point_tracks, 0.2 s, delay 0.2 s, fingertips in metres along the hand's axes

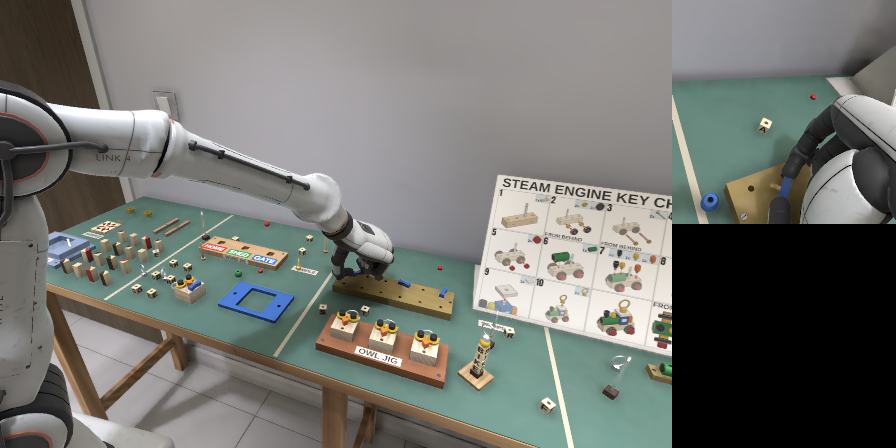R 53 125 857, -9 79 61, 93 -14 33, 11, tips 24 44 154, 25 88 156, 9 64 89, -15 60 80, -31 59 72. Camera 530, 2 -89 -45
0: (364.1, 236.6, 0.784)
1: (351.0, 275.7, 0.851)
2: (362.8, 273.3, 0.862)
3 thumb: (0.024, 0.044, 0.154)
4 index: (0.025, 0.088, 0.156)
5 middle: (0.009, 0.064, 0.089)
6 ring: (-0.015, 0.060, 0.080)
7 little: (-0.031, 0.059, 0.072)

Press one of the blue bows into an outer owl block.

0: (356.9, 224.8, 0.813)
1: (353.2, 272.1, 0.852)
2: (360.8, 270.5, 0.858)
3 thumb: (0.025, 0.050, 0.152)
4 index: (0.026, 0.082, 0.154)
7 little: (-0.030, 0.059, 0.073)
